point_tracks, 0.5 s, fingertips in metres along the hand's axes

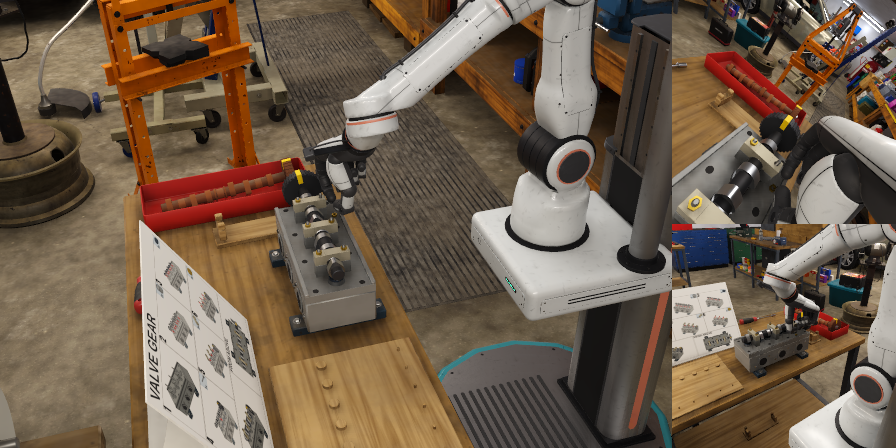R 2 -36 1536, 5 82 56, -38 -50 77, 1, tips 24 50 154, 26 84 157, 8 62 105, -14 57 94, -30 55 85. Base. Camera 958, -5 -83 -56
0: (333.0, 153.3, 1.468)
1: (338.1, 207.9, 1.527)
2: (334.0, 202.7, 1.544)
3 thumb: (0.024, 0.050, 0.154)
4 index: (0.026, 0.084, 0.157)
5 middle: (0.008, 0.062, 0.105)
6 ring: (-0.014, 0.057, 0.094)
7 little: (-0.030, 0.055, 0.085)
base: (0.000, 0.000, 0.000)

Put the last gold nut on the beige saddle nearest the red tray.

0: (332.0, 158.9, 1.474)
1: (337.1, 213.1, 1.533)
2: (333.0, 207.9, 1.550)
4 index: (0.026, 0.083, 0.156)
5 middle: (0.008, 0.062, 0.106)
6 ring: (-0.014, 0.057, 0.095)
